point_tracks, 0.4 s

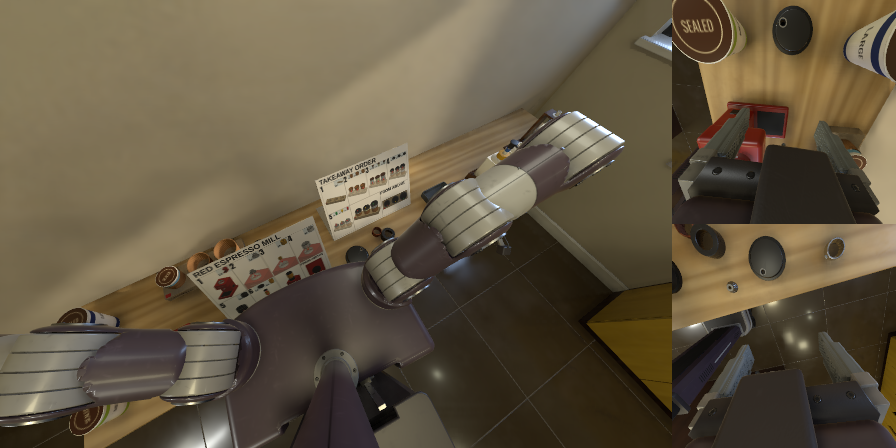R 435 56 763, 0 46 89, 91 -36 19, 94. L -679 380 661, 0 45 89, -40 -82 41, 94. Base. Camera 933, 0 -46 -89
0: (483.5, 223.3, 0.656)
1: (449.0, 245.7, 0.752)
2: (476.0, 233.2, 0.773)
10: (59.9, 354.9, 0.553)
11: (105.1, 332.1, 0.684)
12: (104.3, 372.9, 0.637)
base: (0.000, 0.000, 0.000)

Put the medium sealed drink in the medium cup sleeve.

0: (483.5, 223.3, 0.656)
1: (449.0, 245.7, 0.752)
2: (476.1, 233.2, 0.773)
10: (22.5, 415.8, 0.503)
11: (79.0, 379.0, 0.633)
12: (75.7, 427.2, 0.585)
